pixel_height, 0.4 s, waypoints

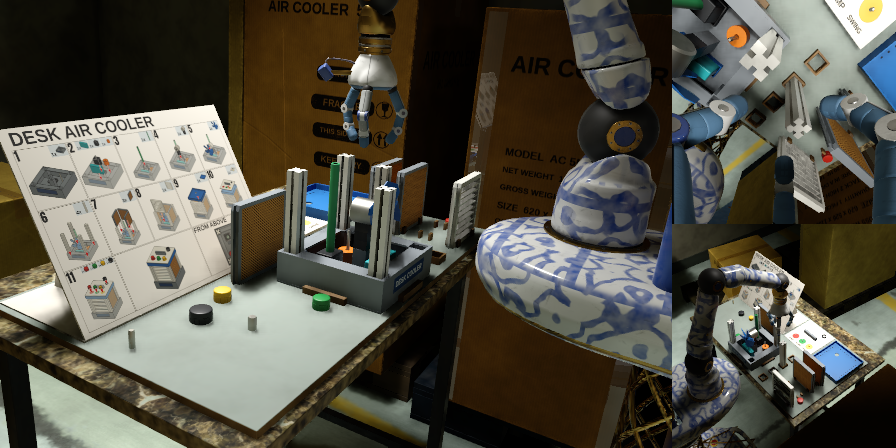R 75 197 1111, 2 100 -1, 27 0 96, 65, tips 0 -41 147, 35 20 146, -35 21 147. Base. Camera 437, 2 32 95, 100 -6 0

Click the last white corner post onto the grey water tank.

R385148212502530501501t500500500i501500500m499500500
